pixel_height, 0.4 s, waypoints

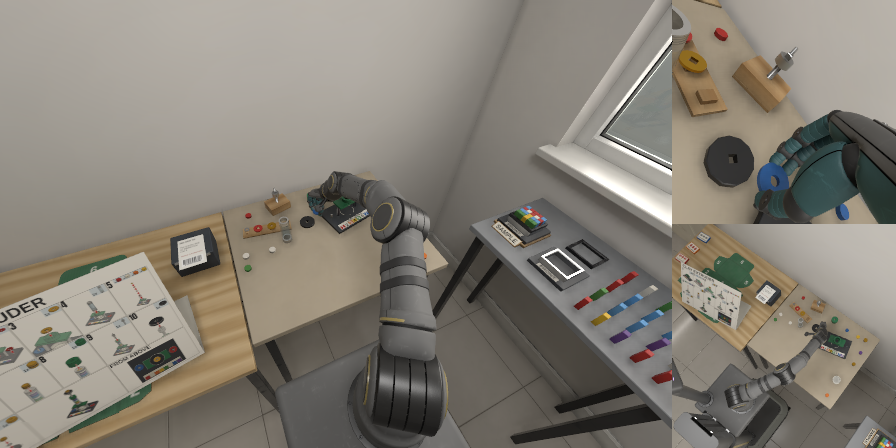R -69 690 693, -4 100 1, -62 -3 78, 25, tips 13 19 105, 18 56 106, 4 57 105. Base. Camera 751, 0 74 67, 100 0 0

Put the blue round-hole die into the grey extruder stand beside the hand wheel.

R330210049500497500486t501513497i499492498m500496499 B500500500
